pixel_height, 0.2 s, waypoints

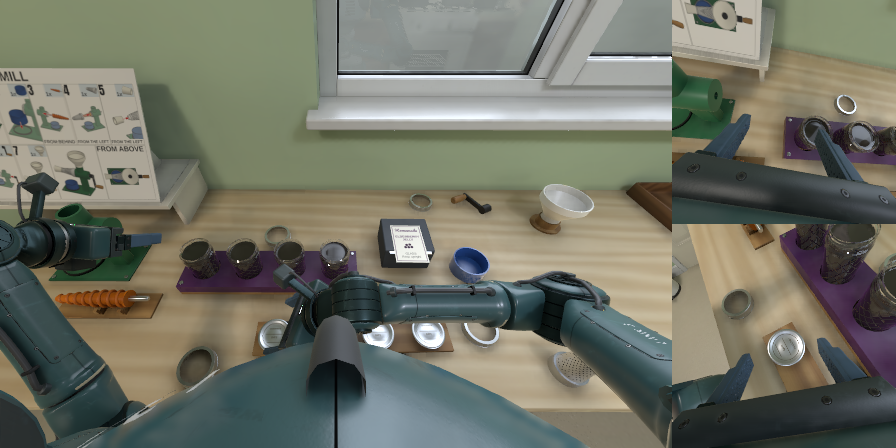R -100 477 187, -60 78 17, 27 0 96, 86. L -396 378 321, 9 72 69, 99 -1 -12, 86. Base. Head 0 47. Camera 563, 0 73 68, 100 0 0

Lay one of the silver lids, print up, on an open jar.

R281325086 L131235185500500500500 B500500500 E501500
